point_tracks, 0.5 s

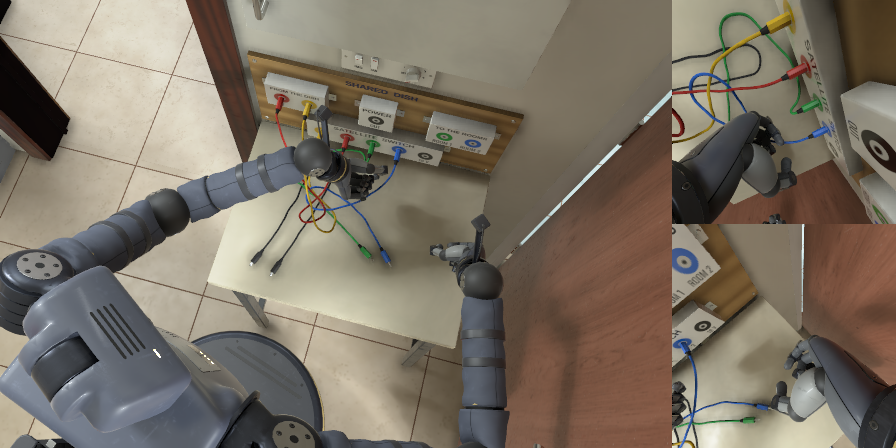R 219 47 1298, -61 -16 78, 79 -9 60, 11, tips 18 29 106, 18 65 108, 6 44 74, -10 41 66, -22 40 59. L 103 -103 1345, 94 8 34, 35 -21 -91, 10, tips 17 -29 107, 18 -65 108, 6 -44 74, -10 -40 67, -21 -39 60. Base. Camera 1368, 0 -31 -95
0: (486.0, 257.4, 1.205)
1: (435.1, 246.6, 1.289)
2: (445.3, 244.9, 1.308)
3: (0.018, 0.029, 0.106)
4: (0.018, 0.065, 0.108)
5: (0.006, 0.044, 0.074)
6: (-0.010, 0.041, 0.066)
7: (-0.022, 0.040, 0.059)
10: (330.3, 169.0, 1.305)
11: (385.6, 173.3, 1.331)
12: (379.7, 177.3, 1.359)
13: (0.017, -0.029, 0.107)
14: (0.018, -0.065, 0.108)
15: (0.006, -0.044, 0.074)
16: (-0.010, -0.040, 0.067)
17: (-0.021, -0.039, 0.060)
base: (0.000, 0.000, 0.000)

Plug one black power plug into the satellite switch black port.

0: (460.8, 249.0, 1.221)
1: (408.9, 249.8, 1.298)
2: (417.6, 243.2, 1.318)
3: (0.018, 0.028, 0.107)
4: (0.017, 0.066, 0.108)
7: (-0.021, 0.040, 0.059)
10: (318.6, 167.7, 1.278)
11: (374.0, 184.2, 1.298)
12: (368.6, 185.8, 1.327)
13: (0.018, -0.029, 0.107)
15: (0.006, -0.044, 0.075)
